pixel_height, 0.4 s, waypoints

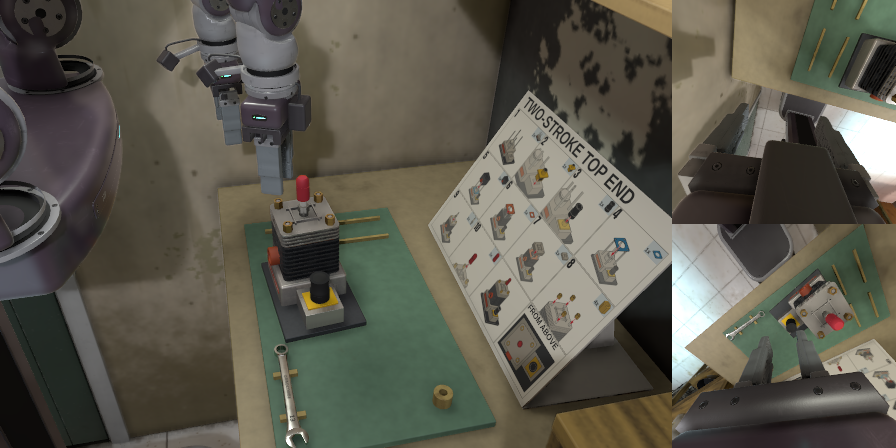R -78 403 674, 0 100 0, 22 0 97, 34. L -190 457 945, 0 100 0, 30 0 -95, 94. Base. Camera 677, 0 58 81, 100 0 0

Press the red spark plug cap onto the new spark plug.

done
